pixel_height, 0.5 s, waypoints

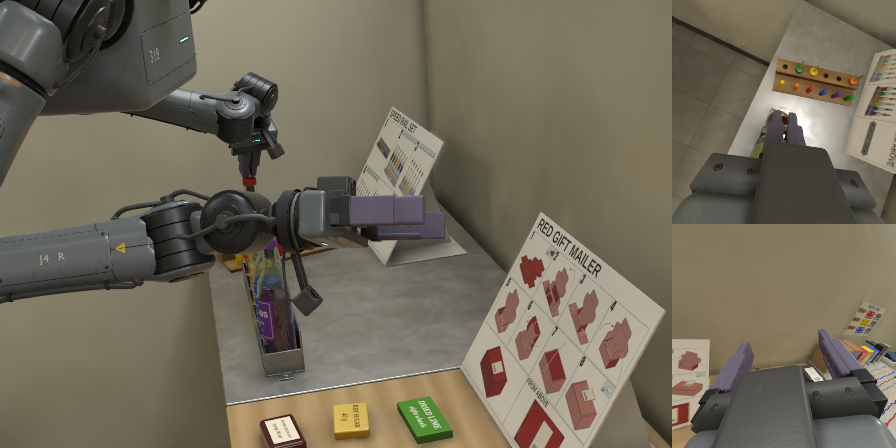R 63 326 960, 96 -3 -28, -26 -46 -85, 94. L -231 525 1961, -22 84 50, 91 -1 41, 8. Base. Camera 788, -3 32 95, 100 9 0

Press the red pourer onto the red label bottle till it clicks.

R423216464500500500500 L246167265498500500515 B500500500
